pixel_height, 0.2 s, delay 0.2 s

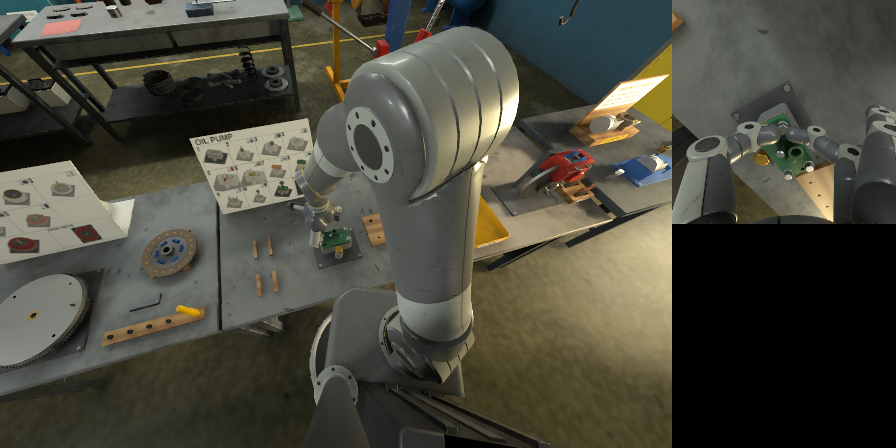R -50 706 371, 0 100 0, 29 0 96, 5, tips 0 -17 158, 30 111 168, 0 12 161, -30 113 166. Base. Head 8 60. Camera 790, 0 87 50, 100 0 0

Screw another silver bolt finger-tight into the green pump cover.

R321232084500602500495t500505497i500493504m500490494r500487509 B500500500 E500500
